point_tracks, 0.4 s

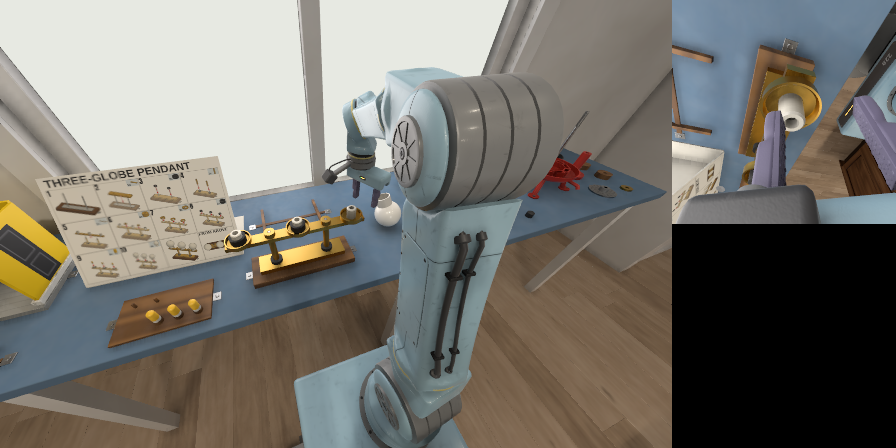R 58 -80 606, -1 73 68, 74 46 -48, 49. Base. Camera 1429, 0 -72 -69
0: (360.6, 150.4, 0.524)
1: (346.9, 188.0, 0.623)
2: (367.2, 198.2, 0.590)
base: (0.000, 0.000, 0.000)

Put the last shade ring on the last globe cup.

0: (397.2, 161.6, 0.580)
1: (377.4, 197.9, 0.666)
2: (401.3, 200.3, 0.658)
